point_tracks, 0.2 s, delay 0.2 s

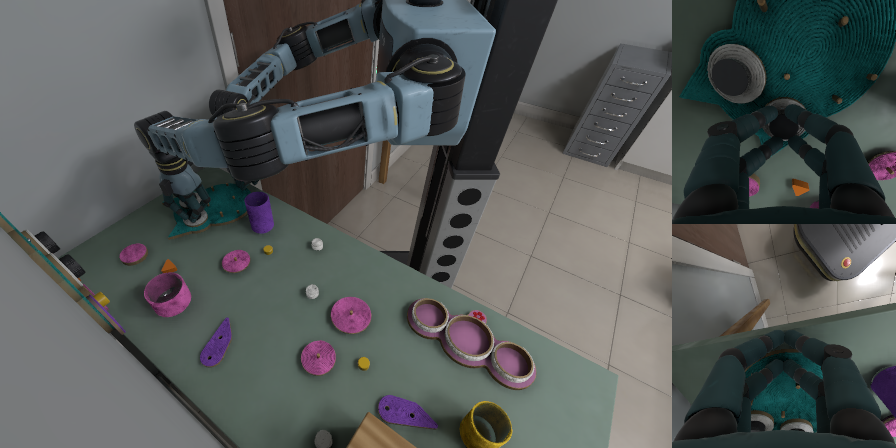R -244 -115 943, 0 70 72, 68 52 -51, 0, tips 19 -6 130, 19 7 130, -19 6 129, -19 -7 129. L -353 -30 843, 0 70 72, 95 23 -22, 7, tips 21 8 130, 19 -14 131, -19 -9 129, -19 13 130. Base. Camera 618, -1 -70 -72
0: (237.3, 143.5, 0.857)
1: (244.1, 179.6, 0.948)
2: (248.1, 182.9, 0.938)
3: (0.019, -0.006, 0.130)
4: (0.019, 0.007, 0.130)
5: (-0.019, 0.006, 0.129)
6: (-0.019, -0.007, 0.129)
10: (175.2, 171.4, 0.757)
11: (196.2, 211.9, 0.840)
12: (186.9, 209.5, 0.846)
13: (0.021, 0.008, 0.130)
14: (0.019, -0.014, 0.131)
15: (-0.019, -0.009, 0.129)
16: (-0.019, 0.013, 0.130)
base: (0.000, 0.000, 0.000)

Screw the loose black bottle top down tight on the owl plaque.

0: (237.5, 145.1, 0.860)
1: (244.6, 180.8, 0.951)
2: (248.6, 184.1, 0.941)
3: (0.019, -0.005, 0.130)
4: (0.019, 0.004, 0.129)
5: (-0.019, 0.005, 0.129)
6: (-0.019, -0.005, 0.130)
10: (174.8, 170.7, 0.756)
11: (195.4, 211.1, 0.840)
12: (187.4, 209.0, 0.845)
13: (0.019, 0.011, 0.130)
14: (0.019, -0.010, 0.129)
15: (-0.019, -0.010, 0.129)
16: (-0.019, 0.011, 0.129)
